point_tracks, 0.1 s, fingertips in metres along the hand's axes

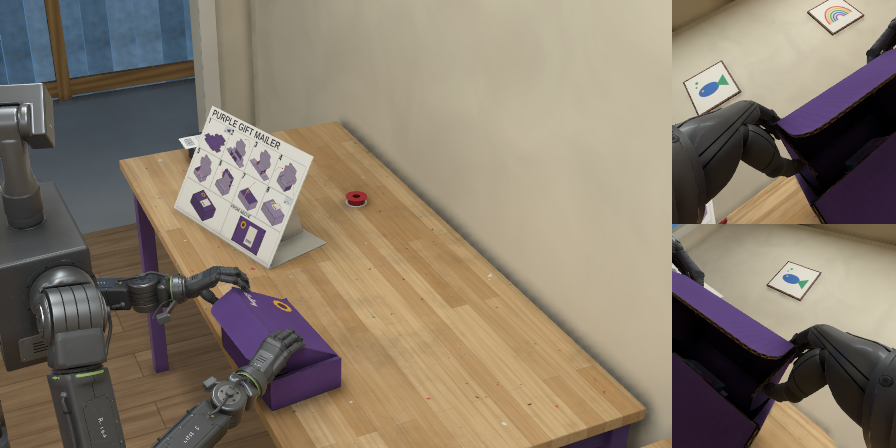R -100 254 1987, 46 10 88, 32 -95 -6, 40, tips 13 13 104, 18 66 105, 3 66 105, -10 66 102, -23 67 92. L -209 157 2151, 85 44 28, -52 77 37, 40, tips 13 -13 105, 19 -65 106, 3 -65 105, -10 -66 102, -23 -68 92. Base. Camera 2118, 0 -87 -50
0: (253.0, 351.7, 1.881)
1: (280.1, 364.9, 1.989)
2: (289.7, 336.5, 1.985)
3 thumb: (0.013, 0.013, 0.104)
4 index: (0.018, 0.066, 0.105)
5 middle: (0.003, 0.066, 0.105)
6 ring: (-0.010, 0.066, 0.102)
7 little: (-0.023, 0.067, 0.092)
10: (188.4, 272.0, 2.117)
11: (231.5, 306.0, 2.162)
12: (244.9, 285.4, 2.140)
13 thumb: (0.013, -0.013, 0.105)
14 index: (0.019, -0.065, 0.106)
15 middle: (0.003, -0.065, 0.105)
16 ring: (-0.010, -0.066, 0.102)
17 little: (-0.023, -0.068, 0.092)
base: (0.000, 0.000, 0.000)

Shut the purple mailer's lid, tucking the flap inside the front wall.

0: (252.9, 354.0, 1.882)
1: (280.6, 366.9, 1.989)
2: (290.2, 339.2, 1.985)
3 thumb: (0.014, 0.013, 0.104)
4 index: (0.018, 0.064, 0.105)
6 ring: (-0.010, 0.065, 0.102)
10: (187.6, 275.7, 2.121)
11: (231.2, 308.7, 2.166)
12: (244.1, 288.4, 2.145)
13 thumb: (0.015, -0.014, 0.105)
14 index: (0.018, -0.064, 0.105)
